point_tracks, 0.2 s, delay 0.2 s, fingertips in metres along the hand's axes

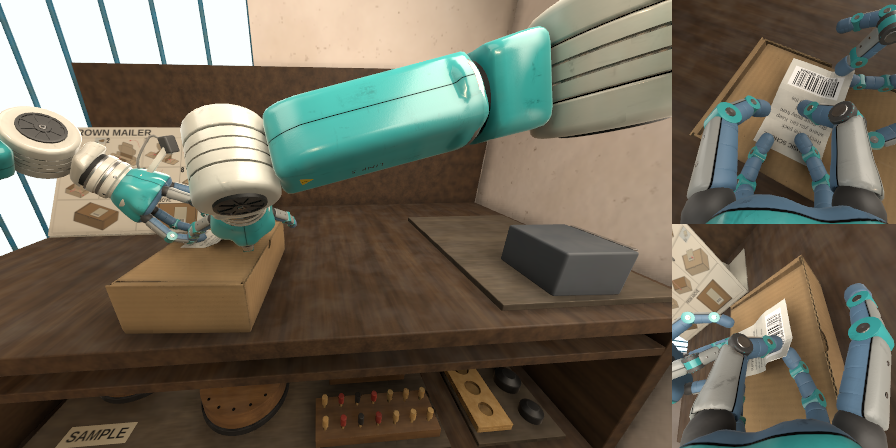R -147 9 392, -29 27 92, 21 96 -21, 4, tips 0 -11 122, 75 0 122, 0 6 122, -76 0 121. L -233 -1 427, 69 48 55, 72 -37 -59, 38, tips 0 27 123, 26 0 123, 0 -24 122, -25 0 123. Base. Head -5 21. Camera 248, 0 -94 -35
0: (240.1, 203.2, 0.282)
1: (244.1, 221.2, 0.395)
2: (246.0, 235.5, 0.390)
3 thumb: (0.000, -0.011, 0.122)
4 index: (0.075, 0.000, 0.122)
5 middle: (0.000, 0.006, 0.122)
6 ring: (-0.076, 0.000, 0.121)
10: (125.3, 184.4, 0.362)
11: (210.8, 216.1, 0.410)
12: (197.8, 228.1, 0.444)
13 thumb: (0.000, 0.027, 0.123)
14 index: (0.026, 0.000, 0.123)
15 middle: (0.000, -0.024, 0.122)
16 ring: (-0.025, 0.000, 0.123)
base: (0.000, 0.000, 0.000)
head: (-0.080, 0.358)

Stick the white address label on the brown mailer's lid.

0: (258.1, 195.9, 0.274)
1: (257.8, 217.6, 0.386)
2: (259.5, 229.8, 0.382)
3 thumb: (0.000, -0.012, 0.122)
4 index: (0.076, 0.000, 0.122)
5 middle: (0.000, -0.001, 0.117)
10: (124.6, 189.3, 0.364)
11: (211.4, 219.1, 0.408)
12: (194.6, 234.0, 0.451)
15 middle: (0.000, -0.041, 0.126)
16 ring: (-0.038, 0.000, 0.125)
